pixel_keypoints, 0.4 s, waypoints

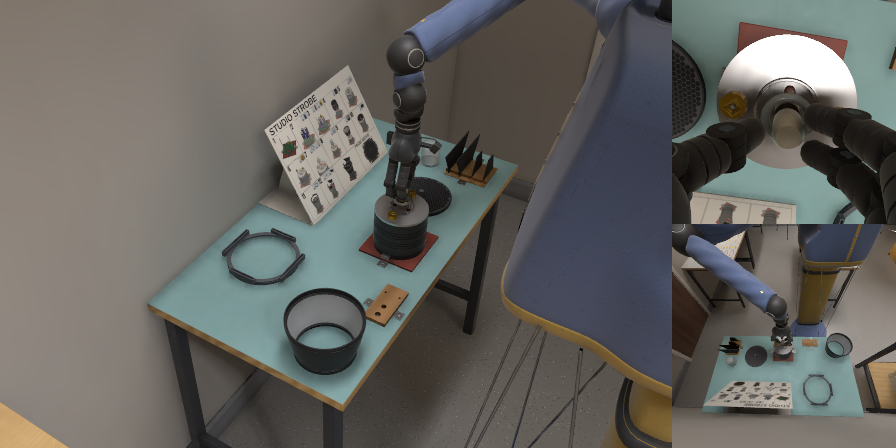R 170 -92 1838, 0 76 64, -44 58 -69, 27, tips 0 -26 177, 15 24 178, -15 24 178. Base. Camera 2070, 0 -76 -65

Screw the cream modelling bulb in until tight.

R567386500561436502569454498t500500500i500500500m500500500 B500501500
